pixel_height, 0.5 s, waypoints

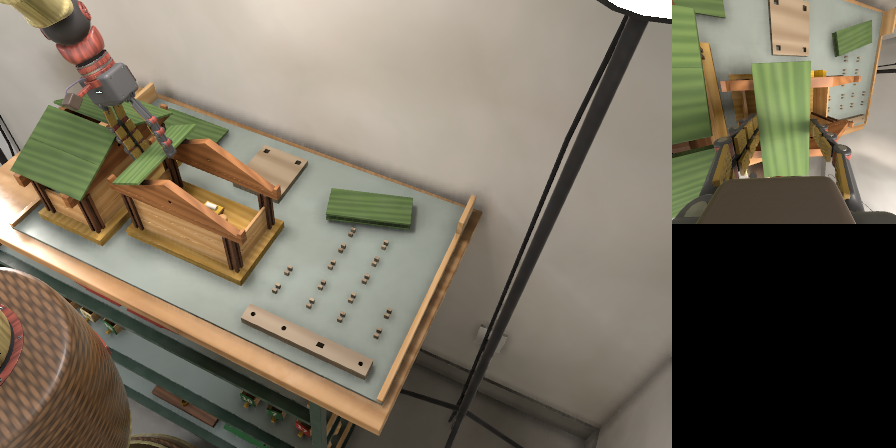R -364 801 853, 37 91 -19, 81 -42 -41, 79. Base. Camera 1025, 0 77 63, 100 0 0

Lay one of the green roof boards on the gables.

R153149222499501499491 B500500500
